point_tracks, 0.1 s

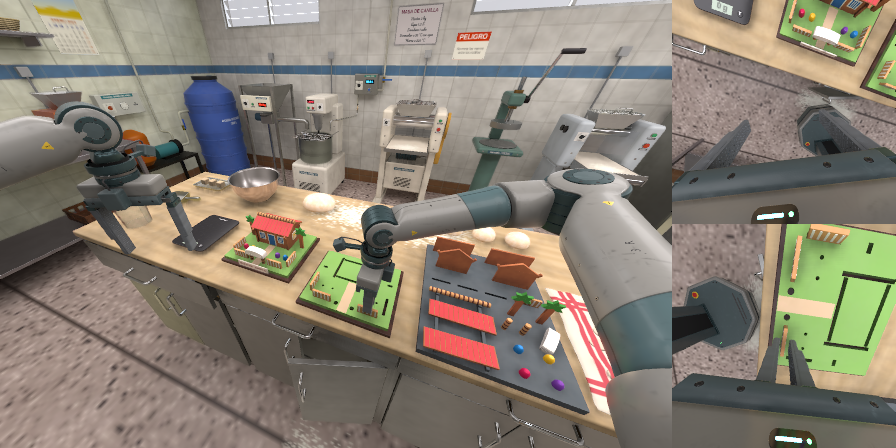R 89 216 605, 0 82 58, 38 -53 76, 17. L -410 50 521, 0 82 57, 100 -5 7, 128. Base. Camera 594, 0 -82 -58
0: (372.1, 272.5, 0.536)
1: (365.9, 308.8, 0.591)
2: (369.6, 297.8, 0.619)
10: (132.1, 199.2, 0.452)
11: (192.0, 242.8, 0.526)
12: (125.0, 246.4, 0.515)
base: (0.000, 0.000, 0.000)

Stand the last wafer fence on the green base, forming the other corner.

0: (383.3, 258.2, 0.511)
1: (375.7, 297.4, 0.566)
2: (379.1, 286.5, 0.594)
10: (131.9, 199.3, 0.451)
11: (192.0, 242.9, 0.526)
12: (124.8, 246.5, 0.515)
